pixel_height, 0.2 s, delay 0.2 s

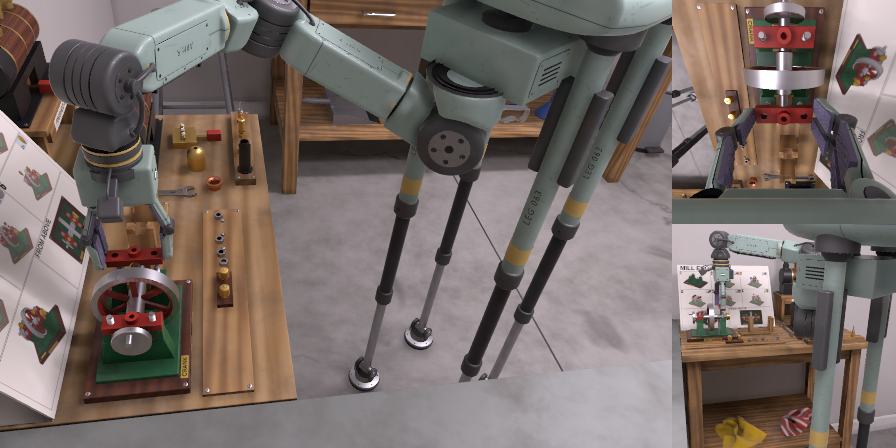R -221 530 536, 0 100 0, -98 0 -18, 72. Base. Camera 666, 6 65 76, 100 -9 0

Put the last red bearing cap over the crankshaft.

R135260111500500500492 B500500500
